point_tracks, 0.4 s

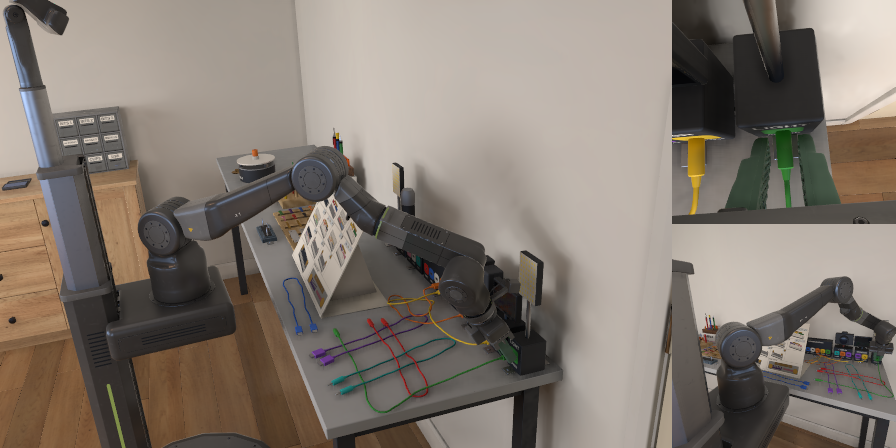R 370 280 1320, 53 73 43, 27 34 -90, 21. Base. Camera 1619, -7 -93 -37
0: (481.9, 315.1, 1.268)
1: (500.7, 346.9, 1.338)
2: (510.5, 356.8, 1.302)
base: (0.000, 0.000, 0.000)

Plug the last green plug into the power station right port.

0: (461.1, 296.3, 1.261)
1: (475.6, 327.9, 1.340)
2: (487.9, 336.2, 1.306)
